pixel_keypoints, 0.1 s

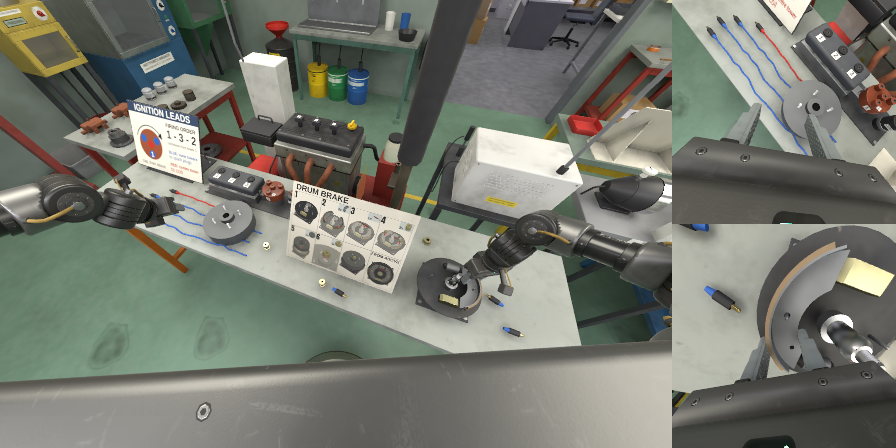R 449 182 742, 0 58 81, -99 13 -10, 38. L -521 -41 696, -22 -4 97, 94 -28 20, 62. Base. Camera 785, 0 -59 -81

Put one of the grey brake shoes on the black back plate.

R653557507640579505626582506 L309478500 B500500500
